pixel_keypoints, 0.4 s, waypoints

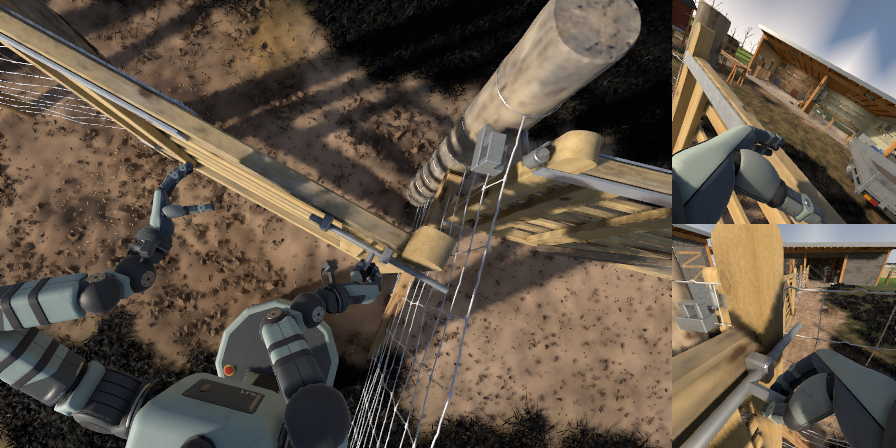R 81 98 930, 25 -58 77, 91 42 3, 8, tips 11 18 105, 17 40 103, 4 37 100, -9 37 99. L -274 -74 812, 85 -47 24, 52 83 -19, 81, tips 13 10 103, 18 -89 104, 3 -89 105, -11 -90 102. Camera 2047, 0 -12 -99

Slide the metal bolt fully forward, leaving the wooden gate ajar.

R521616505523553504540565505t502499499i500519503m500520504r499520502 L304484501373473501350412501
